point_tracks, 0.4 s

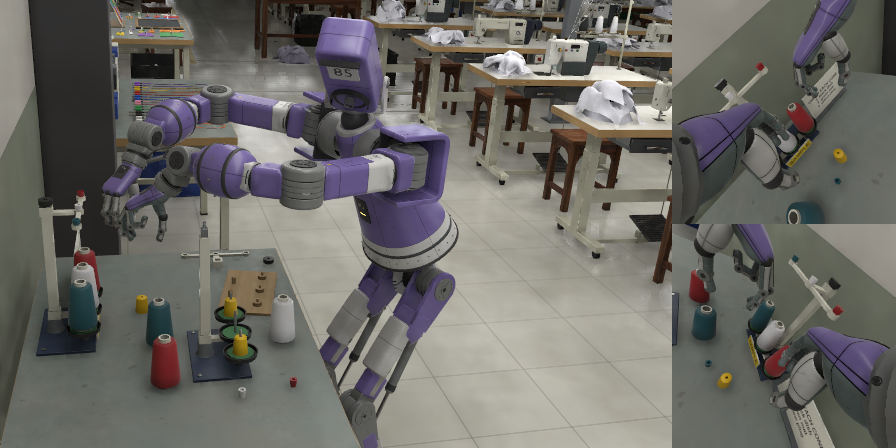R -537 -11 2003, -5 93 37, -51 29 -81, 42, tips 15 18 124, 23 75 126, 7 75 125, -10 40 66. L -449 26 1868, -6 93 37, 99 8 -6, 50, tips 15 -14 124, 24 -80 125, 6 -80 125, -10 -40 66. Base. Camera 985, 6 -93 -37
0: (120.2, 173.4, 1.959)
1: (131.3, 215.1, 2.028)
2: (113.4, 222.1, 1.978)
3: (0.015, 0.018, 0.124)
4: (0.023, 0.075, 0.126)
5: (0.007, 0.075, 0.125)
6: (-0.010, 0.040, 0.066)
10: (142.9, 186.0, 1.824)
11: (159.2, 235.4, 1.866)
12: (129.9, 232.9, 1.870)
13: (0.015, -0.014, 0.124)
14: (0.024, -0.080, 0.125)
15: (0.006, -0.080, 0.125)
16: (-0.010, -0.040, 0.066)
base: (0.000, 0.000, 0.000)

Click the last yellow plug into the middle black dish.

0: (118.2, 173.1, 1.963)
1: (129.3, 214.6, 2.033)
2: (111.4, 221.7, 1.983)
4: (0.024, 0.075, 0.125)
6: (-0.010, 0.041, 0.066)
10: (141.1, 213.3, 1.899)
11: (157.3, 259.0, 1.948)
12: (127.9, 258.8, 1.939)
